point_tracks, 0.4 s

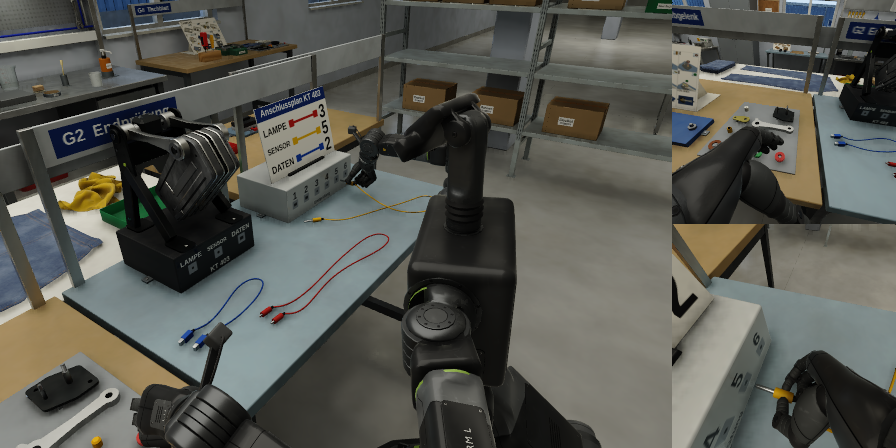R 49 -138 1664, -61 70 37, 53 0 85, 2, tips 17 34 106, 18 57 108, 6 45 63, -10 43 56, -22 42 51. L -223 270 705, 9 34 93, 99 6 -12, 96, tips 15 12 123, 21 -106 124, 4 -106 125, -13 -107 122, -28 -104 102. Base. Camera 757, 0 -87 -50
0: (369.6, 159.5, 1.619)
1: (346.9, 184.4, 1.655)
2: (350.0, 184.9, 1.673)
3: (0.017, 0.034, 0.106)
4: (0.018, 0.057, 0.108)
5: (0.006, 0.045, 0.063)
6: (-0.010, 0.043, 0.056)
7: (-0.022, 0.042, 0.051)
10: (153.0, 401.4, 0.593)
11: (225.7, 404.3, 0.698)
12: (153.2, 395.9, 0.712)
13: (0.015, 0.012, 0.123)
14: (0.021, -0.106, 0.124)
15: (0.004, -0.106, 0.125)
16: (-0.013, -0.107, 0.122)
17: (-0.028, -0.104, 0.102)
base: (0.000, 0.000, 0.000)

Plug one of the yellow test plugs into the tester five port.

0: (369.3, 159.6, 1.619)
1: (346.8, 184.5, 1.656)
2: (349.6, 184.9, 1.673)
3: (0.018, 0.038, 0.104)
4: (0.020, 0.051, 0.105)
7: (-0.021, 0.041, 0.051)
10: (153.2, 401.7, 0.593)
11: (225.9, 404.5, 0.698)
12: (153.4, 396.0, 0.712)
